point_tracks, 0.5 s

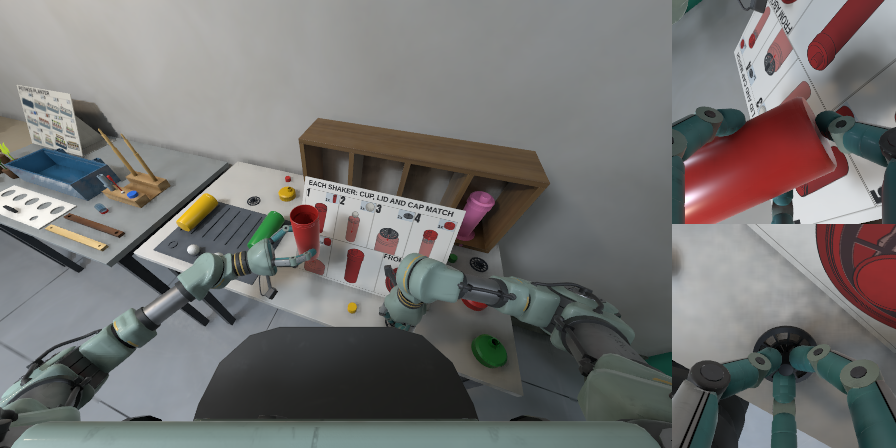R 162 258 603, -1 67 75, 98 14 -12, 9, tips 0 -11 148, 12 7 148, -11 6 148. L -73 60 590, 95 -23 21, 0 67 74, 59, tips 0 34 146, 34 -21 146, -33 -21 146. Base. Head 0 48. Camera 1444, 0 -67 -75
0: (406.0, 300.7, 0.514)
1: (389.8, 317.8, 0.605)
2: (400.6, 319.9, 0.602)
3: (0.000, -0.011, 0.148)
4: (0.012, 0.007, 0.148)
5: (-0.011, 0.006, 0.148)
10: (260.7, 257.8, 0.565)
11: (308.6, 254.5, 0.619)
12: (305.8, 236.5, 0.560)
13: (0.000, 0.034, 0.146)
14: (0.034, -0.021, 0.146)
15: (-0.033, -0.021, 0.146)
base: (0.000, 0.000, 0.000)
head: (0.000, 0.838)

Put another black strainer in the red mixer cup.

0: (408.2, 291.4, 0.486)
1: (393.4, 311.0, 0.577)
2: (401.4, 312.3, 0.575)
3: (0.000, -0.003, 0.143)
4: (0.001, 0.001, 0.141)
5: (0.000, 0.001, 0.141)
10: (260.7, 257.7, 0.565)
11: (308.3, 252.9, 0.614)
12: (306.1, 238.3, 0.566)
13: (0.000, 0.023, 0.143)
14: (0.000, -0.012, 0.132)
15: (0.000, -0.010, 0.132)
head: (0.002, 0.838)
